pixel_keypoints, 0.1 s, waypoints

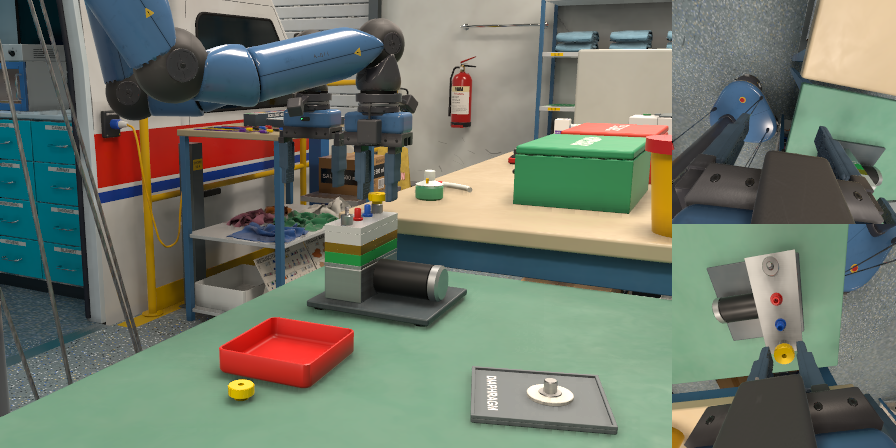R 64 -50 1181, 0 98 20, -91 -9 41, 36. L -42 -83 1378, 0 98 20, 88 9 -46, 94. Base. Camera 347, 0 -98 -20

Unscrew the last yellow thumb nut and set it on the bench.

R541336500548454499532449501 L475330499504433500449426500
